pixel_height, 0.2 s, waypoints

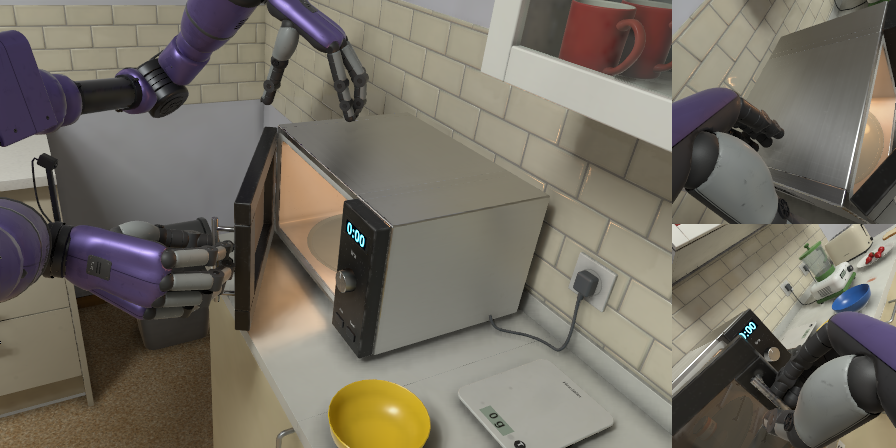R -171 566 890, 68 26 68, 71 0 -71, 18, tips 27 58 217, 36 100 218, 7 104 219, -21 104 212, -47 103 191. L -28 410 1279, 0 100 0, -95 0 30, 168, tips 26 19 216, 37 -182 218, 7 -183 219, -22 -184 213, -49 -181 180. Camera 693, 4 49 87, 100 -8 0

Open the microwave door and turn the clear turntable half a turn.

R215247127501499500511t500496500i500509501m500505500r500505501l499511500 L309103282500500500500
